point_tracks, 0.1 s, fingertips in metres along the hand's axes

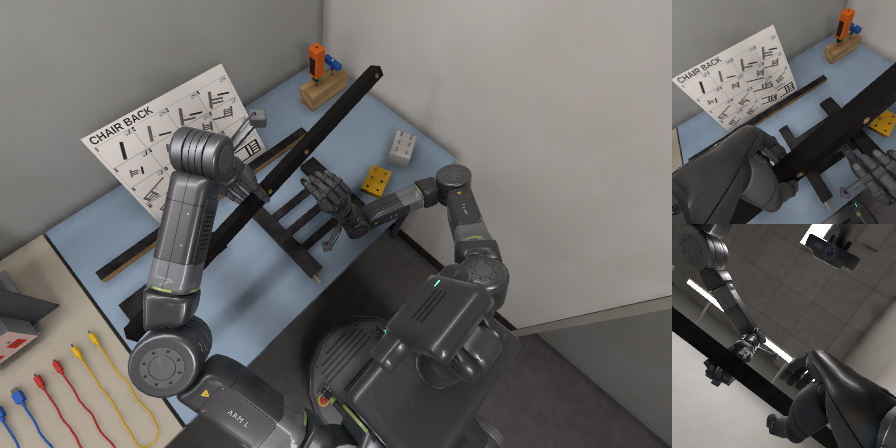R -65 -94 746, -71 -62 -33, 29 17 -94, 50, tips 15 14 124, 21 80 125, 4 79 125, -12 80 121, -27 82 109. L -163 -66 687, 42 51 75, 57 49 -66, 25, tips 16 -27 124, 19 -67 126, 5 -66 125, -13 -65 121, -28 -63 109. Base. Camera 930, 7 -42 -90
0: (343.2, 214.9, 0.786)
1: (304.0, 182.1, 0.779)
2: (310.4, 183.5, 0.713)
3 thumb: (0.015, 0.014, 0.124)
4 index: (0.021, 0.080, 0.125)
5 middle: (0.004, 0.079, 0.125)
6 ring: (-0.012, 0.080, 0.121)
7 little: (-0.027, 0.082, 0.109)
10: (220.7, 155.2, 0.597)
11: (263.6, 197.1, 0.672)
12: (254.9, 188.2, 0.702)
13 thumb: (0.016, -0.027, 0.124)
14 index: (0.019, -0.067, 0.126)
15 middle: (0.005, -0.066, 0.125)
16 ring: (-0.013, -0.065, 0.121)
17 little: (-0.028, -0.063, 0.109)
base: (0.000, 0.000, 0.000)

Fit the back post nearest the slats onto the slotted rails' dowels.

0: (348.5, 207.1, 0.777)
1: (308.8, 176.5, 0.791)
2: (312.2, 173.3, 0.722)
5 middle: (0.004, 0.080, 0.125)
6 ring: (-0.012, 0.080, 0.122)
7 little: (-0.028, 0.082, 0.109)
10: (204.9, 147.7, 0.607)
11: (243.8, 188.2, 0.695)
12: (238.1, 181.8, 0.712)
13 thumb: (0.016, -0.068, 0.105)
14 index: (0.020, -0.041, 0.116)
15 middle: (0.005, -0.053, 0.120)
16 ring: (-0.012, -0.061, 0.120)
17 little: (-0.027, -0.062, 0.109)
